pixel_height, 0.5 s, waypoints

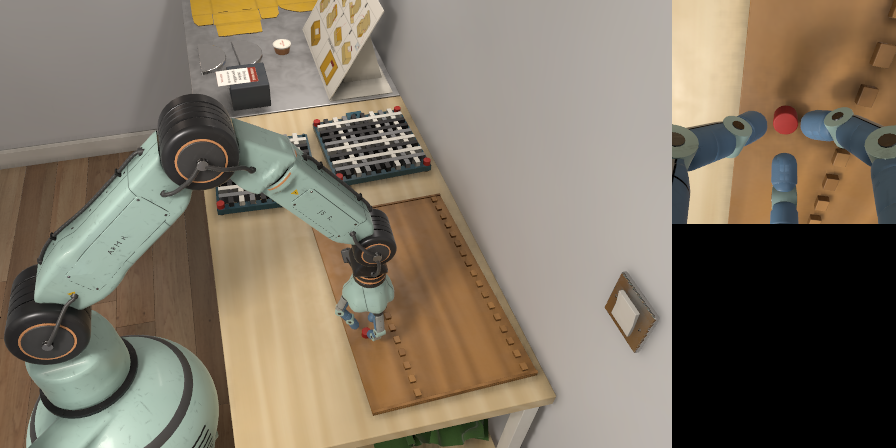R 58 1028 718, 0 100 0, 100 0 -8, 26, tips 0 -21 146, 19 11 147, -18 11 147. Base. Camera 1073, 0 72 69, 100 0 0

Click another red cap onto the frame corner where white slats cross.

R366330022500500499501i500500500m500500500 B500500500
